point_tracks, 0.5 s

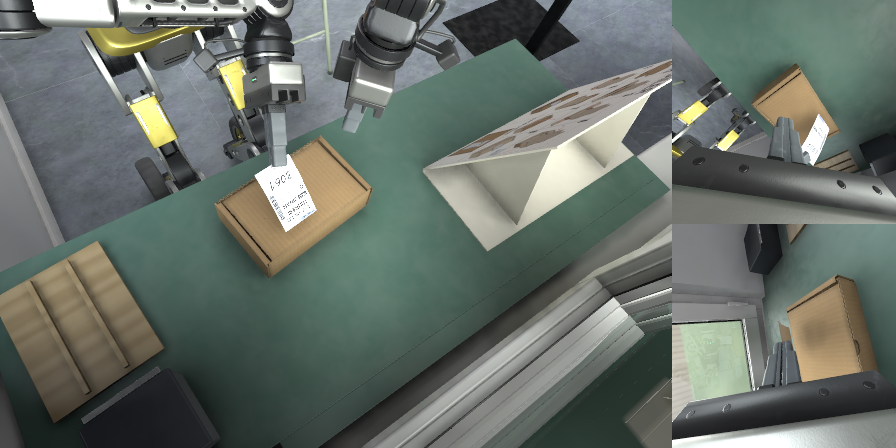R -83 -94 600, 6 98 19, -50 -13 86, 0. L 22 -146 600, -24 47 85, -14 85 -51, 0. Base. Camera 663, 11 -42 -90
0: (269.3, 68.9, 0.578)
1: (279.3, 157.1, 0.592)
2: (274.0, 157.1, 0.609)
10: (377.9, 52.2, 0.498)
11: (349.5, 125.8, 0.595)
12: (351.2, 115.7, 0.605)
base: (0.000, 0.000, 0.000)

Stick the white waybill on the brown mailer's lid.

0: (271.3, 72.5, 0.586)
1: (281.6, 159.5, 0.600)
2: (276.1, 159.4, 0.617)
10: (338.9, 102.7, 0.476)
11: (312.6, 167.3, 0.574)
12: (315.2, 155.8, 0.584)
